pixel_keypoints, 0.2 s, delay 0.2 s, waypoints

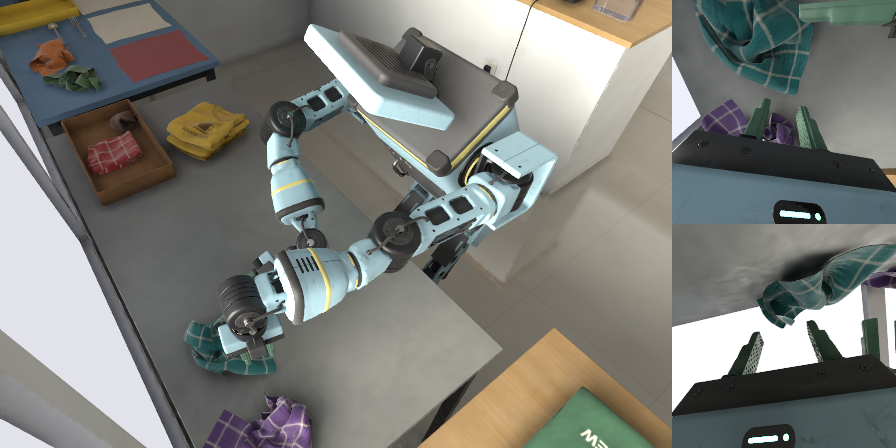R -213 181 1002, -77 63 -6, 56 63 -53, 62. L -157 267 905, 1 65 76, 92 -30 24, 38. Base. Camera 954, 0 -65 -76

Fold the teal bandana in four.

R446569500398600502413639501 L414652506436686505409701505 B500500500
